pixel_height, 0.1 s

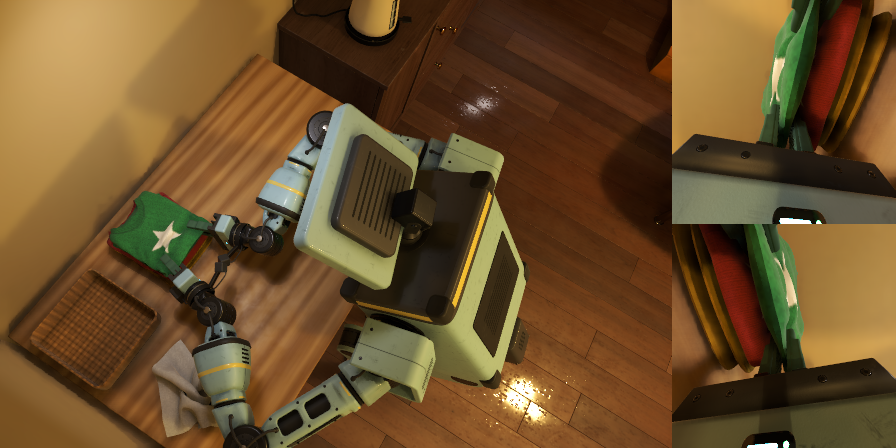R -238 1328 511, -91 30 27, -27 -95 15, 8. L -291 1327 413, -67 30 68, 27 95 -15, 14. Base. Camera 1412, 9 92 37, 100 -10 0

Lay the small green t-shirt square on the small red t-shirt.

R193225085500500500515 L167261085500500500508 B500500500
